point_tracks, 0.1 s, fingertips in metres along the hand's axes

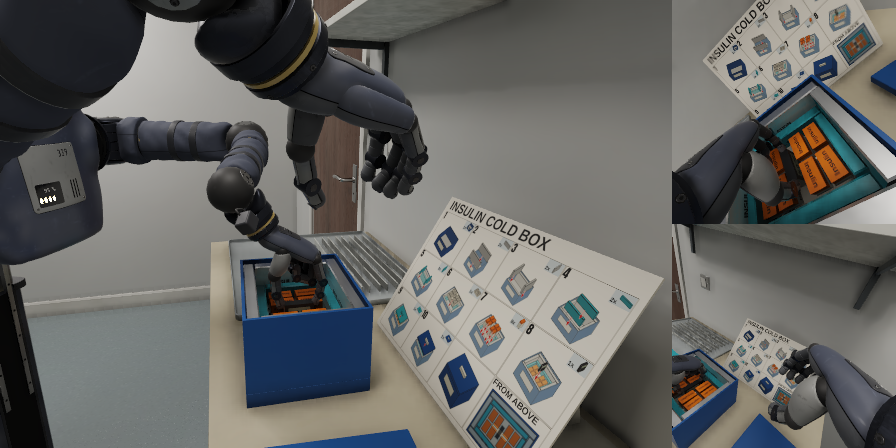R 9 -37 368, 0 72 69, 85 -36 38, 44, tips 15 17 124, 21 76 125, 4 76 125, -13 76 121, -27 79 109. L -64 131 718, -1 96 28, -97 6 -24, 30, tips 15 -16 124, 15 -76 125, 6 -45 63, -10 -43 55, -22 -42 51. Base. Camera 435, 2 -96 -27
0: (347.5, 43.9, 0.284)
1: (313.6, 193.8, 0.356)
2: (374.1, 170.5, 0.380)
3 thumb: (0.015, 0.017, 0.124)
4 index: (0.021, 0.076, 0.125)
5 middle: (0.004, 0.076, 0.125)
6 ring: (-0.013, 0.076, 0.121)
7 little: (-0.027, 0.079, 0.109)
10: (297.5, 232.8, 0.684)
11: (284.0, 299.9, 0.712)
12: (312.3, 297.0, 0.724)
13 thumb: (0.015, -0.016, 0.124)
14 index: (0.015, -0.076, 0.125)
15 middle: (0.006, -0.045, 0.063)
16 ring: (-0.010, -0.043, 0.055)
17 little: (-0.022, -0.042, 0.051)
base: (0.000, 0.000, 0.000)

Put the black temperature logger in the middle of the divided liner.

0: (347.0, 44.0, 0.284)
1: (313.4, 194.0, 0.355)
2: (373.6, 170.7, 0.379)
3 thumb: (0.015, 0.018, 0.124)
6 ring: (-0.012, 0.077, 0.121)
10: (298.0, 238.7, 0.690)
11: (288.4, 305.1, 0.718)
12: (307.8, 303.2, 0.726)
13 thumb: (0.015, -0.027, 0.122)
14 index: (0.016, -0.064, 0.123)
16 ring: (-0.011, -0.044, 0.055)
17 little: (-0.021, -0.041, 0.051)
